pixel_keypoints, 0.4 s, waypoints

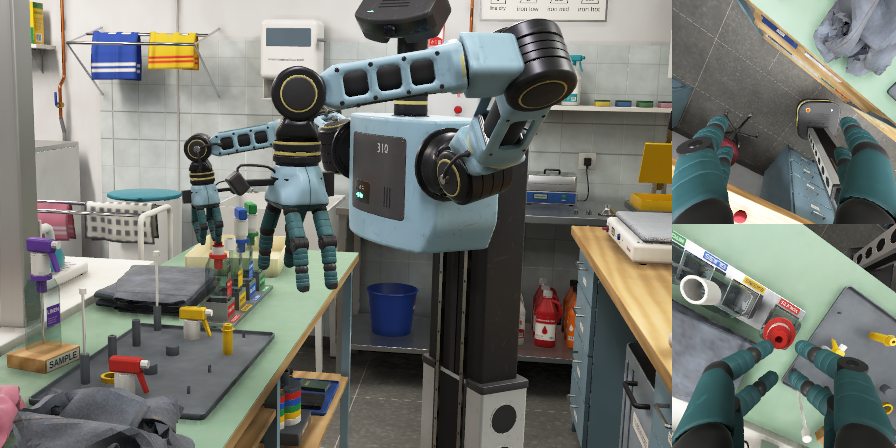R -310 33 2102, 8 98 19, 37 15 -92, 21, tips 19 -18 131, 19 19 131, -19 13 129, -19 -14 129. L -51 57 1094, -2 99 16, -43 -16 89, 112, tips 19 66 131, 19 -66 131, -19 -66 131, -19 66 131. Base. Camera 599, 2 -99 -16

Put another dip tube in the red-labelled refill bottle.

R337452428332526435351532428t500484500i500514500m500521502r500481502 L460425499 B500500500
